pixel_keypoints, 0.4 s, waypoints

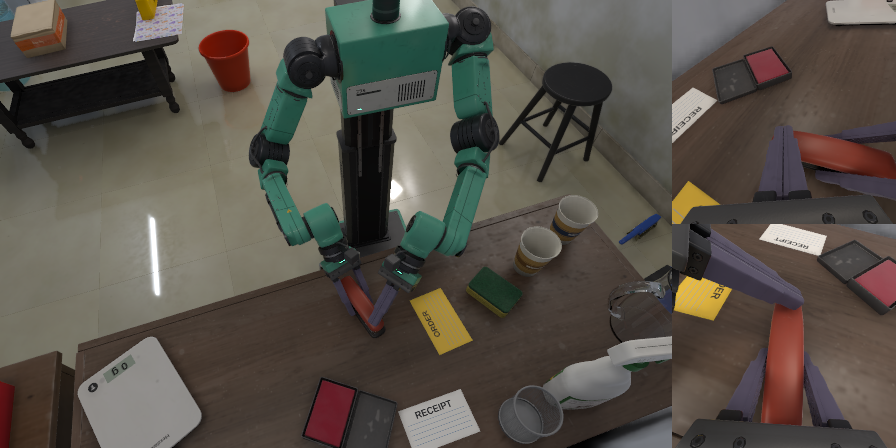R 57 193 984, 39 88 28, -85 46 -27, 40. L 87 213 917, -43 87 22, -78 -49 40, 0. Camera 936, -6 -57 -82

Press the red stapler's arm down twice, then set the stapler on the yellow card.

R504556500531611499514627502 L563571501534632510543643507
